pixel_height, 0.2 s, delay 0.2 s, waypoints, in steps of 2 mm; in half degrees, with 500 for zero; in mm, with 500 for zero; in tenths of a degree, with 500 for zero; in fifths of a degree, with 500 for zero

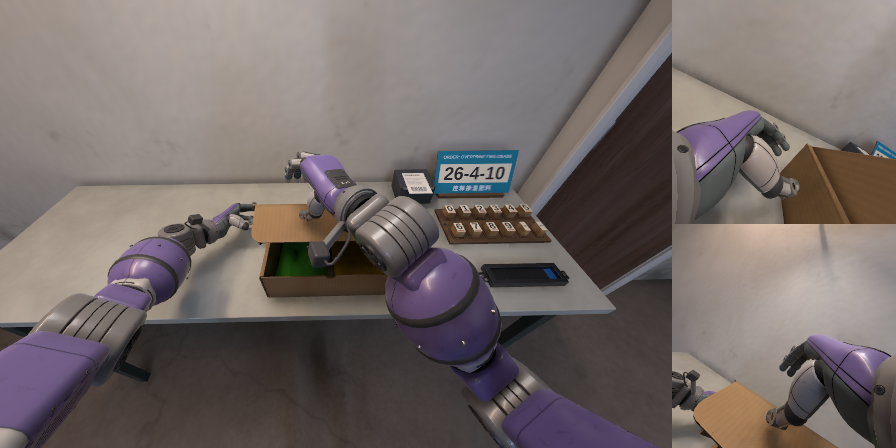R -66 272 340, -49 72 49, -25 -65 72, 59, tips 15 10 124, 24 84 126, 6 83 125, -10 40 66. L -212 500 503, 91 37 16, 17 0 -99, 44, tips 15 -17 125, 23 -76 125, 6 -76 125, -10 -40 66. Base. Head 0 46. Camera 1385, 0 72 70, 100 0 0

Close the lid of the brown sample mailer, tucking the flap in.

R278202553500500500501t500500500i500500500m500500500r500500500 L264218443500500500499t500500500i500500500m500501500r500500500
